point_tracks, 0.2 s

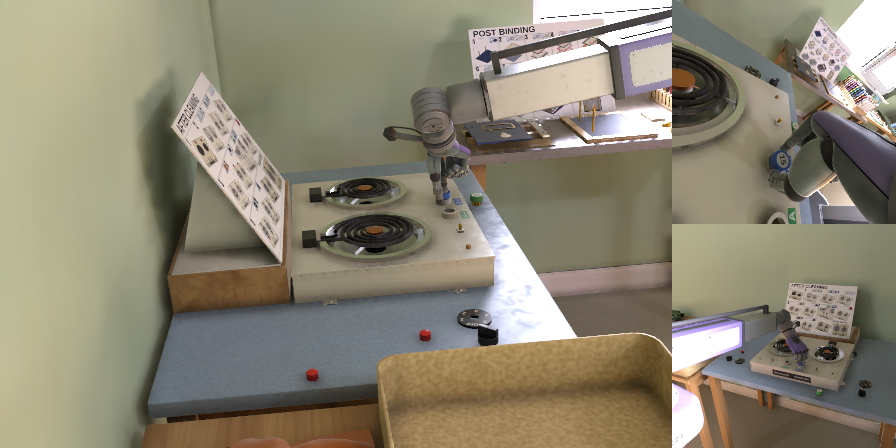R 217 -67 1589, 8 92 38, 39 -38 84, 10, tips 15 26 122, 15 69 123, 7 33 71, -8 28 65, -17 31 57. Base. Camera 662, -8 -92 -39
0: (439.4, 134.0, 1.543)
1: (439.2, 193.0, 1.576)
2: (443.1, 188.0, 1.601)
3: (0.015, 0.026, 0.122)
4: (0.015, 0.069, 0.123)
5: (0.007, 0.033, 0.071)
6: (-0.008, 0.028, 0.065)
7: (-0.017, 0.031, 0.057)
base: (0.000, 0.000, 0.000)

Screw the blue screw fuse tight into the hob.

0: (439.6, 134.2, 1.542)
1: (443.4, 193.6, 1.572)
2: (439.0, 187.5, 1.606)
3: (0.015, 0.021, 0.122)
4: (0.015, 0.075, 0.123)
5: (0.007, 0.034, 0.074)
6: (-0.009, 0.029, 0.068)
7: (-0.017, 0.032, 0.059)
